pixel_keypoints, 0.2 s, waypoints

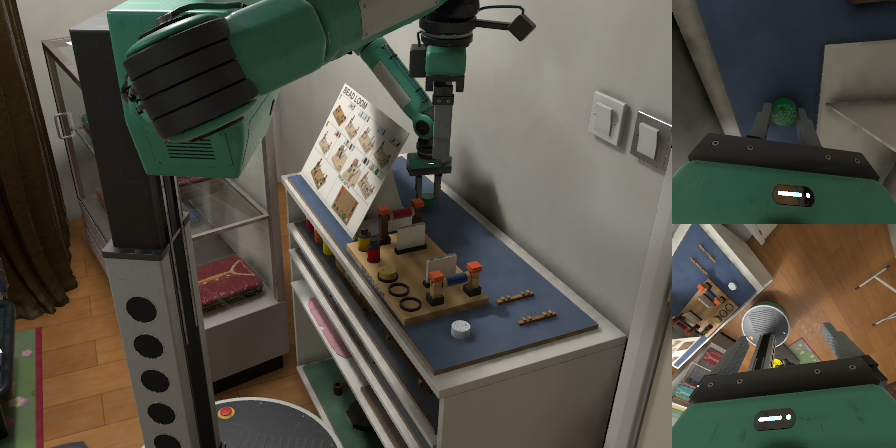R 141 -123 936, 2 87 49, -14 49 -86, 110. L 246 -75 1887, 3 87 49, -99 8 -9, 36. Base. Camera 911, -2 -87 -49

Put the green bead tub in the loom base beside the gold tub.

R608227500604335500603390500 L597383479586446479603445479 B500500500
